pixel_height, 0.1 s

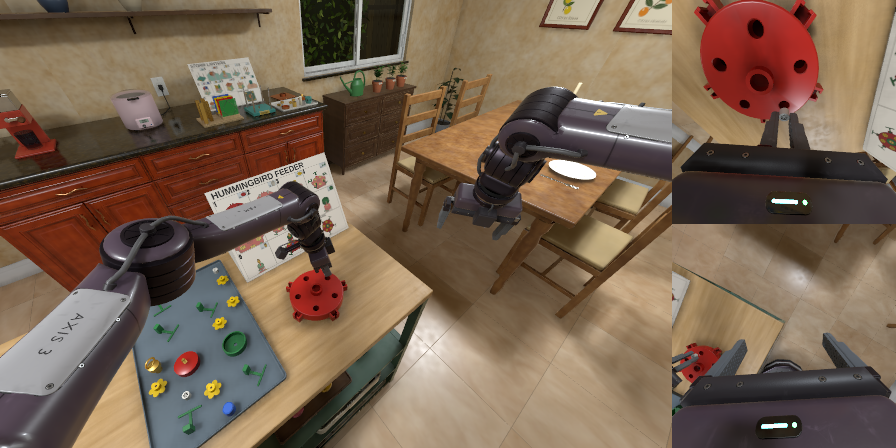R 304 395 430, 9 96 28, 95 1 -32, 110. L -29 605 476, 24 97 7, -28 0 96, 14. Base. Camera 678, 0 66 75, 100 0 0

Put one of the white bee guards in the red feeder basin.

R467227283 L326270065500500500498 B500500500
